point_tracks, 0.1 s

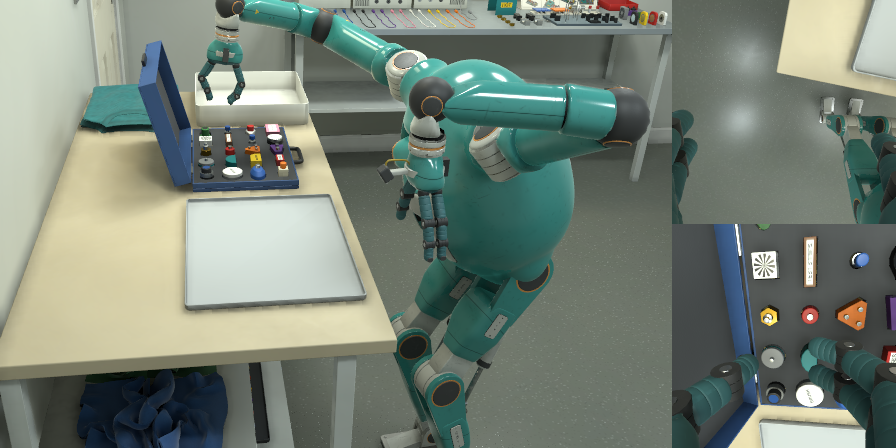R -299 -332 1989, -16 89 43, 97 7 22, 37, tips 0 -28 146, 12 26 147, -12 26 147. L 140 12 1312, -4 89 46, -31 -45 84, 126, tips 0 75 145, 12 -74 147, -12 -74 147. Base. Camera 827, 4 -88 -46
0: (224.4, 49.3, 1.938)
1: (208.6, 93.7, 1.983)
2: (230.5, 96.1, 1.995)
3: (0.000, -0.028, 0.146)
4: (0.012, 0.026, 0.147)
5: (-0.012, 0.026, 0.147)
10: (423.5, 165.7, 1.257)
11: (400.5, 211.5, 1.374)
12: (434.3, 250.9, 1.251)
13: (0.000, 0.075, 0.145)
14: (0.012, -0.074, 0.147)
15: (-0.012, -0.074, 0.147)
base: (0.000, 0.000, 0.000)

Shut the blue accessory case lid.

0: (221.3, 28.8, 1.911)
1: (199.1, 71.5, 1.951)
2: (221.0, 77.0, 1.967)
3: (0.000, -0.027, 0.146)
4: (0.012, 0.027, 0.147)
10: (423.4, 165.7, 1.257)
11: (400.4, 211.5, 1.373)
12: (434.2, 251.0, 1.251)
